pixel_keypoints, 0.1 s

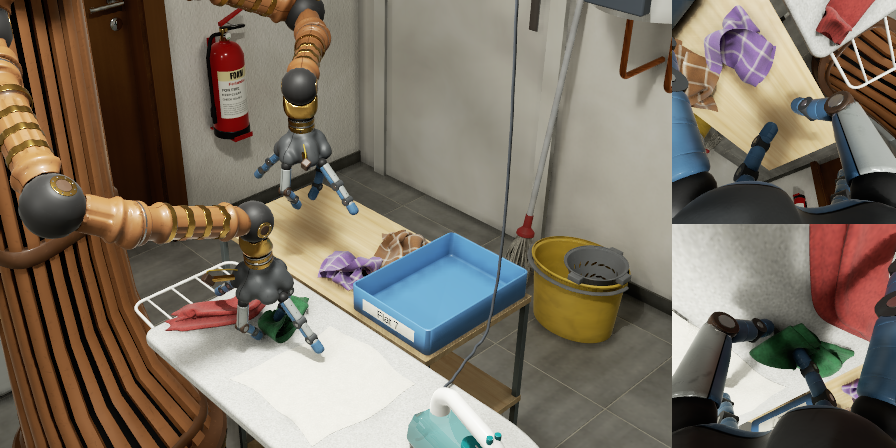R -146 215 2014, 6 78 62, 64 -51 58, 44, tips 0 -32 178, 146 0 158, 0 31 179, -146 0 158. L -74 -62 2209, 2 85 52, -63 42 -66, 34, tips 0 27 179, 146 0 157, 0 -27 179, -146 0 158. Base. Camera 2124, -2 -86 -52

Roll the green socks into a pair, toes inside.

R426588501422661502440639500t500504500i500500500m500499500r499500499 L466391500460467499476451501i500500500m500500500r500500500 B500500500
